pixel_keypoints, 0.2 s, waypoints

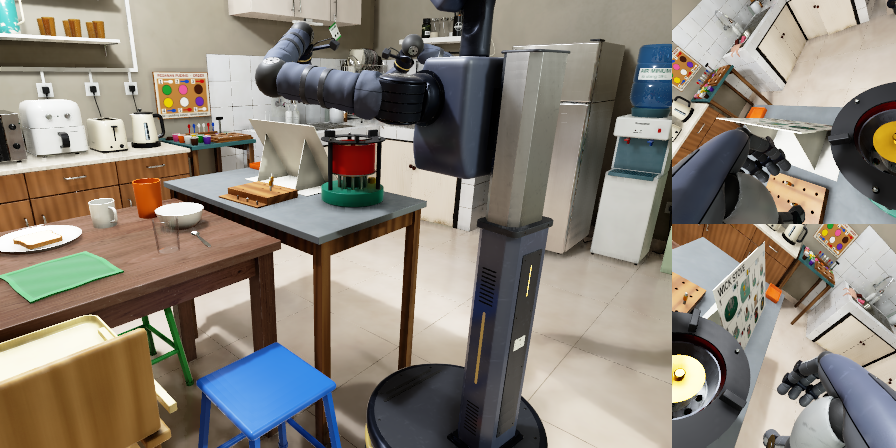R 182 -433 1613, 0 95 32, -59 -26 77, 42, tips 15 22 124, 21 77 125, 4 81 125, -12 79 122, -27 81 110. L -97 -419 1502, 0 95 31, 8 31 -95, 42, tips 16 -22 124, 21 -77 125, 4 -80 125, -12 -79 122, -27 -81 110. Base. Camera 1248, 0 -95 -32

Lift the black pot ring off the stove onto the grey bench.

R547276501550328504541327497t500503499i500495500m500495500r500498500l500498499 L477269524476325527479322520t500500500i500503500m500505500r500502500l500502499 B500500500
